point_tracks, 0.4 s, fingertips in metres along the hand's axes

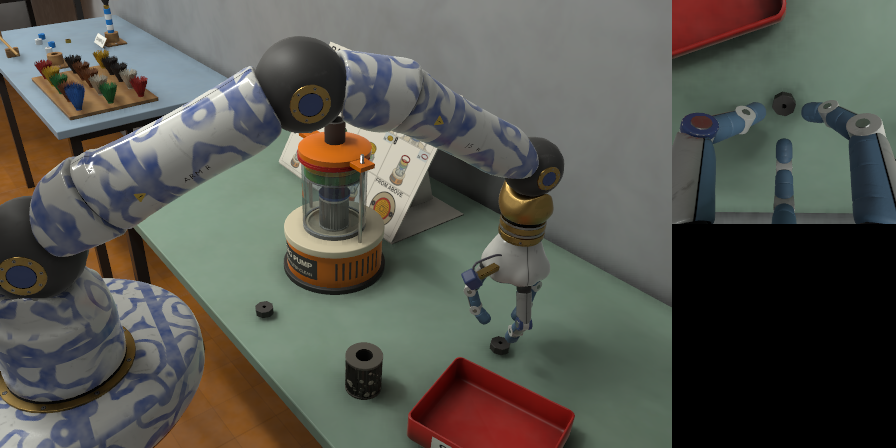R 248 142 914, 0 85 53, -11 -52 85, 40, tips 0 -28 147, 24 14 146, -24 14 146. Base. Camera 665, 0 -85 -53
0: (516.2, 251.9, 0.851)
1: (511.2, 333.1, 0.889)
2: (497.1, 306.5, 0.939)
3 thumb: (0.000, -0.028, 0.147)
4 index: (0.024, 0.014, 0.146)
5 middle: (-0.024, 0.014, 0.146)
base: (0.000, 0.000, 0.000)

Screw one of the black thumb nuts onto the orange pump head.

0: (511.3, 272.5, 0.869)
1: (506.5, 351.2, 0.907)
2: (493.1, 324.1, 0.957)
5 middle: (-0.023, 0.013, 0.146)
